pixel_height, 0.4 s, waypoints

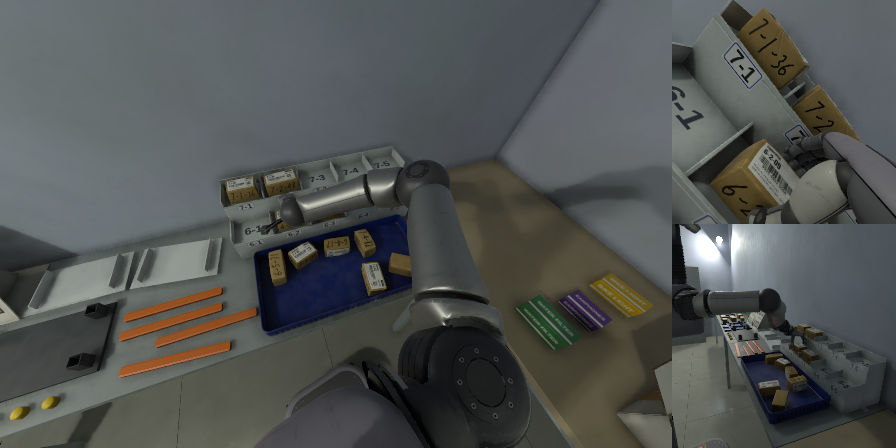R -156 562 475, -7 98 20, -33 -21 92, 54, tips 13 5 105, 18 71 105, 3 72 105, -11 72 102. Base. Head -29 52. Camera 686, 0 79 61, 100 0 0

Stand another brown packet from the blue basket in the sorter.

R288215121500500500510t500494500i500505500m500506500r500506500
